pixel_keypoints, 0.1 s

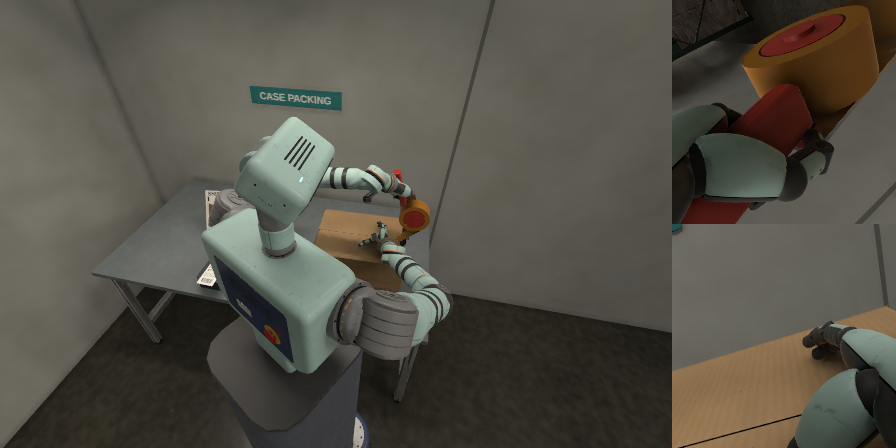R 125 39 1257, -71 -2 70, 59 -56 58, 81, tips 10 -31 89, 18 110 89, 3 111 91. L 241 -128 1140, 23 -23 95, -91 -41 12, 0, tips 47 -44 86, 17 -37 73, 4 -29 67. Base. Camera 1157, 0 -77 -64

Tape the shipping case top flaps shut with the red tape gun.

R555515501523524501537502501t497500499i500500501m497500500 L554453508555444507560448506t474475475i497499469m501491474 B500500500
